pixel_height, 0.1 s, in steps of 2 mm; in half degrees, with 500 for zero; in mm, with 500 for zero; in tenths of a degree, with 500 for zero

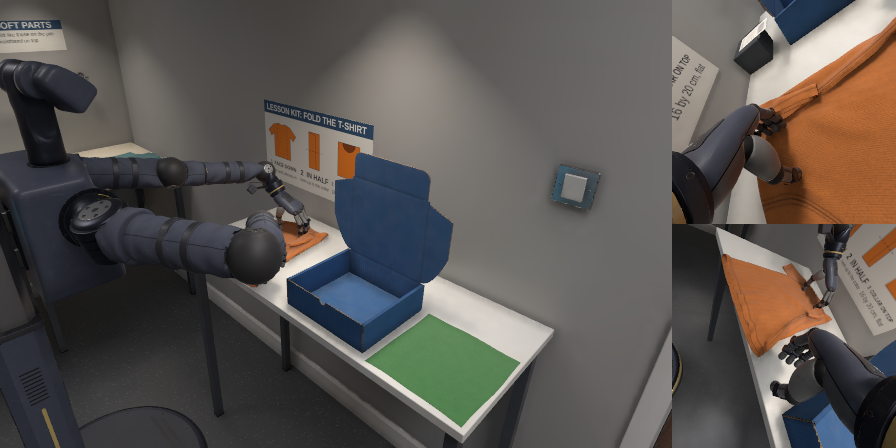R -181 666 1040, 1 100 -2, -1 2 100, 37, tips 15 21 124, 21 72 126, 4 72 125, -13 73 121, -28 75 109. L -147 714 1388, 0 100 0, -89 1 46, 70, tips 15 -5 124, 21 -89 125, 4 -89 125, -13 -90 122, -28 -91 109. Base. Camera 1549, 1 44 90, 100 -1 0

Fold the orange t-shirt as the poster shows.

R264272441500497500501t501500500m500500500r500499500l500500500 L289231416500500501501t500499500i500500500m500499501r500500500l500500500 B500500500
